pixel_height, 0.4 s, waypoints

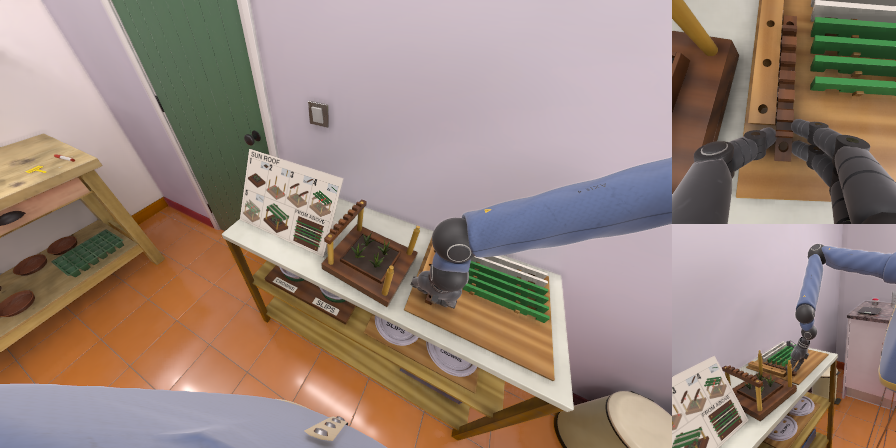R 301 708 405, 21 91 35, 87 -1 -49, 18, tips 0 -21 178, 15 19 179, -15 20 178. Base. Camera 746, 0 70 71, 100 0 0

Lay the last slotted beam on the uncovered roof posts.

R431294038500500500483t500512494i500491496m500491497 B500500500
